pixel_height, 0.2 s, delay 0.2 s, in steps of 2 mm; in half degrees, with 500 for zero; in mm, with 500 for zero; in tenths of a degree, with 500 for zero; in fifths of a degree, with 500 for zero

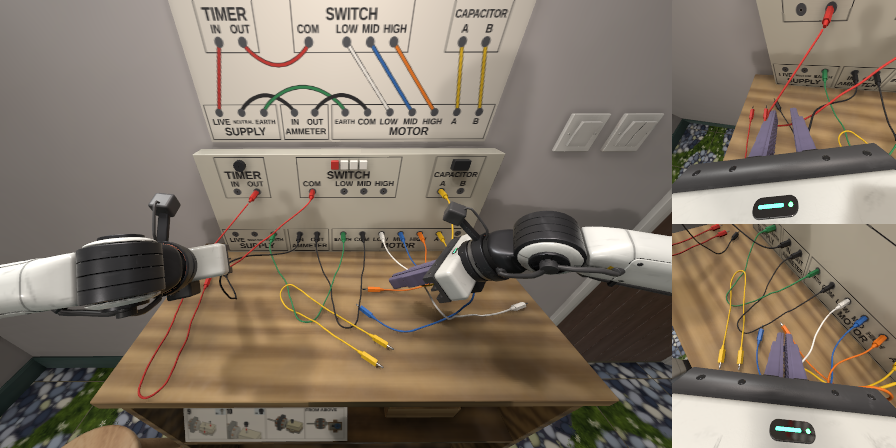R 131 373 322, -48 76 43, 67 0 75, 4. L -259 341 338, -19 68 71, 96 -1 27, 25. Base. Head 1 35. Camera 1323, 0 57 82, 100 0 0

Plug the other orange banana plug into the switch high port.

R380283453500510499503 L209269486496496500502 B500500500
